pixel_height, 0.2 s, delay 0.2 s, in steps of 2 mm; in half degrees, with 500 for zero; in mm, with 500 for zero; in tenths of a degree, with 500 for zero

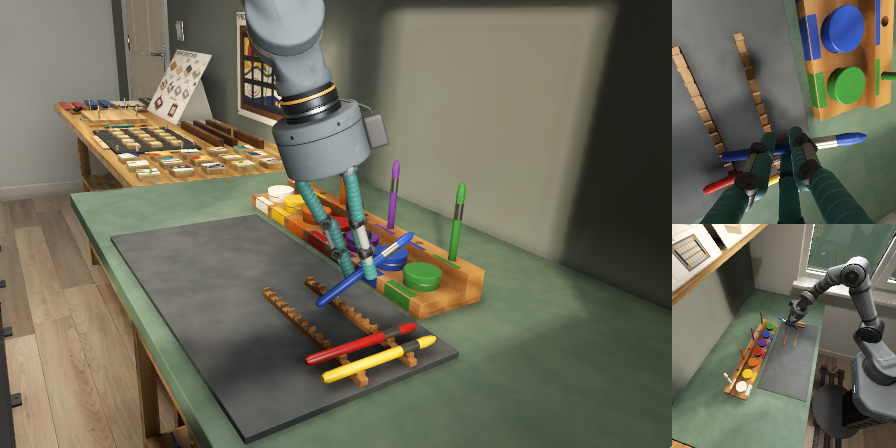R 46 267 592, 33 94 9, 43 -23 87, 19. Base. Camera 1158, 2 34 94, 100 -5 0

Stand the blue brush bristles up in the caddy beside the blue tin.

R375232456517498471481
